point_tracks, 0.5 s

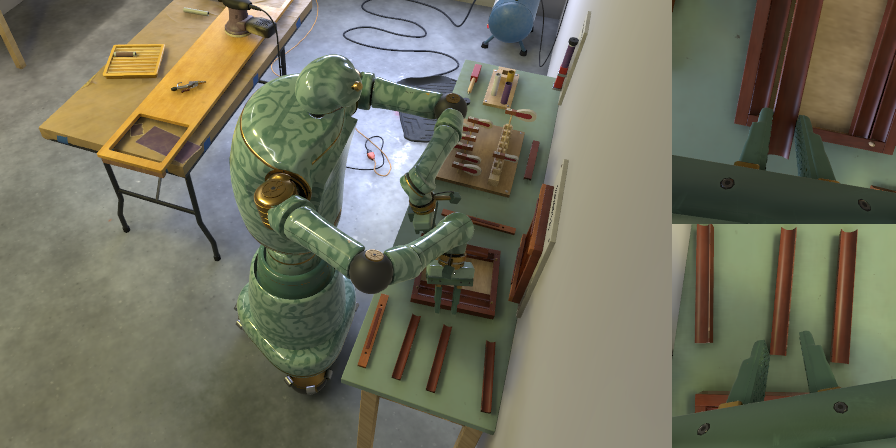R 277 212 1476, -5 95 32, -100 -6 3, 31. L 269 36 1635, 29 67 68, -24 74 -63, 23. Camera 1361, 0 -65 -76
0: (449.9, 263.1, 1.438)
1: (454.7, 307.8, 1.475)
2: (434.6, 306.5, 1.477)
10: (423.1, 206.0, 1.554)
11: (430.1, 241.5, 1.622)
12: (432.3, 230.0, 1.649)

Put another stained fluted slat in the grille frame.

0: (456.7, 274.8, 1.437)
1: (455.4, 320.8, 1.469)
2: (435.6, 315.1, 1.480)
10: (420.9, 211.8, 1.562)
11: (427.8, 245.8, 1.633)
12: (429.6, 237.1, 1.653)
